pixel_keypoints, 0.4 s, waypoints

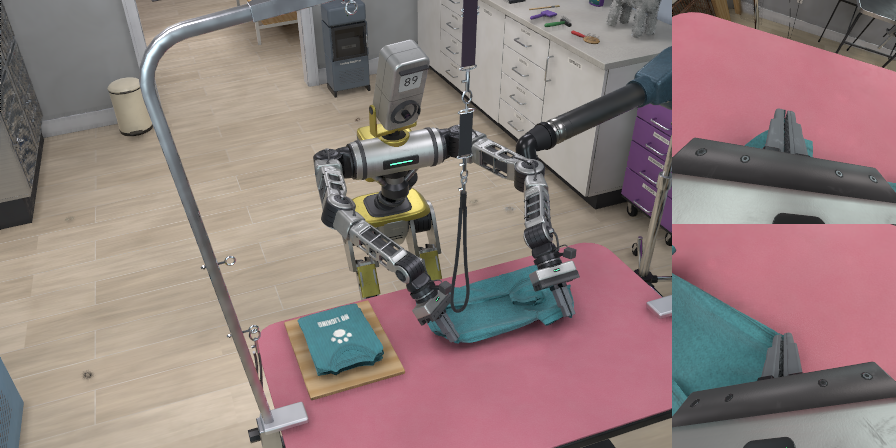R 302 289 1724, 55 83 6, -55 42 -73, 2. L 595 224 1711, 29 92 -26, -95 24 -22, 4. Base. Camera 2189, -8 -82 -57

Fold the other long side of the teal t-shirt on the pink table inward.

R589589503612645503610649506 L703528511717594511723592510
